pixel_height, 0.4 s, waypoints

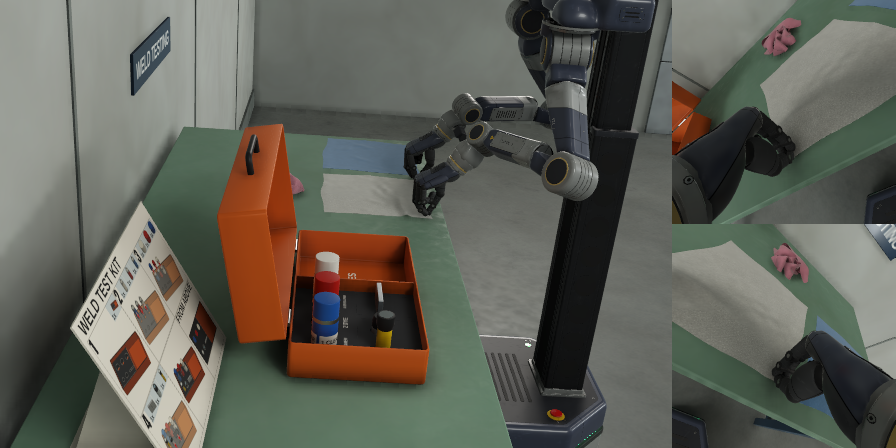R 280 824 2242, -4 100 0, -100 -4 0, 0, tips 16 38 122, 24 44 124, 6 42 122, -10 40 59, -21 40 53. L 283 822 2011, -4 100 0, 100 4 0, 0, tips 15 -37 124, 23 -48 125, 6 -45 124, -10 -40 66, -21 -39 59. Base. Camera 837, 3 40 92, 100 -7 0

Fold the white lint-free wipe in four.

R415177013t499505503i500503501m500505503r500500507l500499506 L424210013500500500501t500494501i500501500m500499501r500500501l500500501 B500500500
